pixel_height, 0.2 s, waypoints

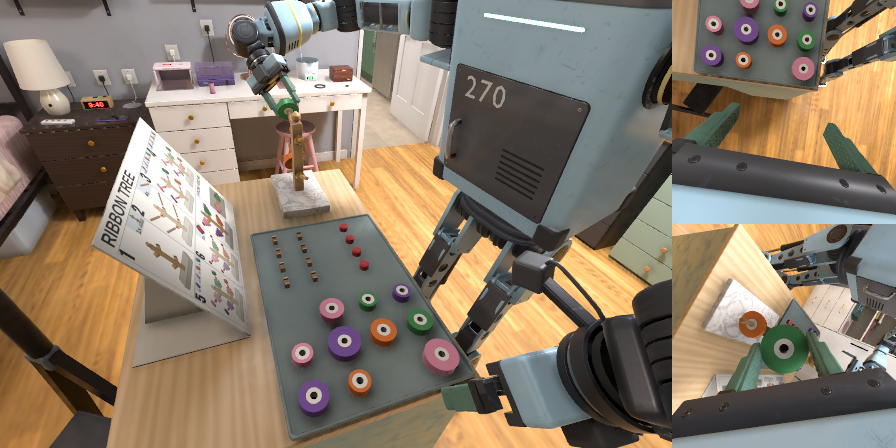R -123 302 890, 55 68 -49, 74 -67 -10, 57. L 190 339 159, -9 93 36, 97 0 22, 110. Base. Camera 530, 2 62 78, 100 -4 0

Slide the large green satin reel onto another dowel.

R289117209501500500490 L502385191 B499500500
